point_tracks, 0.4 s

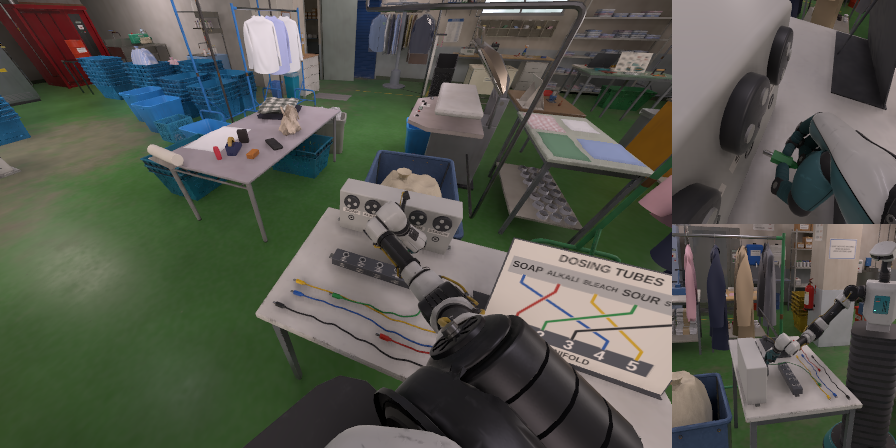R 283 74 858, 6 38 92, 90 38 -22, 2, tips 18 35 106, 19 57 107, 6 46 63, -10 43 56, -22 42 51. Base. Head -36 42. Camera 1517, 0 -74 -68
0: (417.7, 231.4, 0.748)
1: (406.1, 241.2, 0.860)
2: (411.6, 243.5, 0.856)
3: (0.018, 0.035, 0.106)
4: (0.019, 0.057, 0.107)
5: (0.006, 0.046, 0.063)
6: (-0.010, 0.043, 0.056)
7: (-0.022, 0.042, 0.051)
base: (0.000, 0.000, 0.000)
head: (-0.627, 0.733)

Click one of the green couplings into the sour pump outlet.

0: (417.9, 230.7, 0.749)
1: (406.5, 240.6, 0.862)
2: (411.5, 242.6, 0.858)
3: (0.019, 0.047, 0.099)
4: (0.021, 0.044, 0.099)
5: (0.006, 0.046, 0.062)
6: (-0.010, 0.044, 0.055)
